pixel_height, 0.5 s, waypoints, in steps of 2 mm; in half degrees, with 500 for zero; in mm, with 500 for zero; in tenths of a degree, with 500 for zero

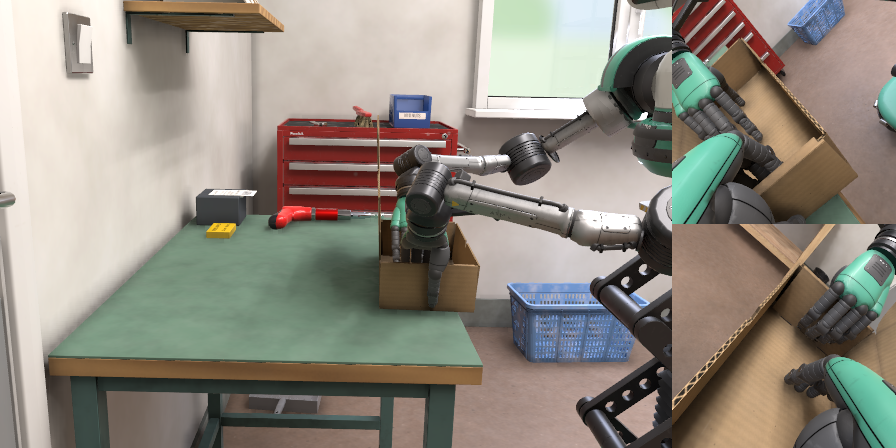R 163 357 1185, -2 100 -2, -5 -3 -100, 96, tips 16 -10 122, 21 106 124, 5 106 125, -12 107 122, -28 105 102. L 166 348 1007, -1 100 1, -16 0 -99, 24, tips 16 -28 124, 21 -67 125, 4 -67 124, -13 -65 121, -28 -65 109. Base. Camera 1152, 0 22 97, 100 -2 0

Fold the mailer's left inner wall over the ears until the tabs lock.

R416272393500501499500t503502500i500500500m498500501r500499500l500500500 L431297399500499500485t501485496i500508498m500502500r500502500l500499500 B500500501
